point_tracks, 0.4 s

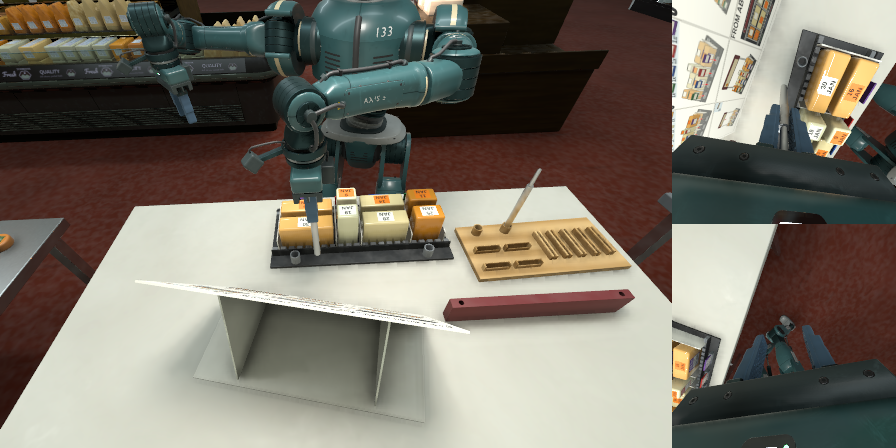R -392 -288 784, 3 69 73, -67 -53 53, 49. L -45 -22 568, 3 69 72, -5 -72 69, 13. Base. Camera 595, -2 -69 -73
0: (165.7, 64.0, 0.697)
1: (191.1, 117.7, 0.766)
2: (180.5, 108.8, 0.802)
10: (304.9, 157.7, 0.481)
11: (311.4, 205.3, 0.579)
12: (311.4, 217.4, 0.556)
base: (0.000, 0.000, 0.000)

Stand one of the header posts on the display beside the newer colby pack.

0: (165.7, 63.9, 0.696)
1: (191.1, 117.6, 0.765)
2: (180.5, 108.7, 0.802)
10: (275.7, 158.9, 0.509)
11: (286.3, 206.6, 0.602)
12: (285.7, 213.5, 0.589)
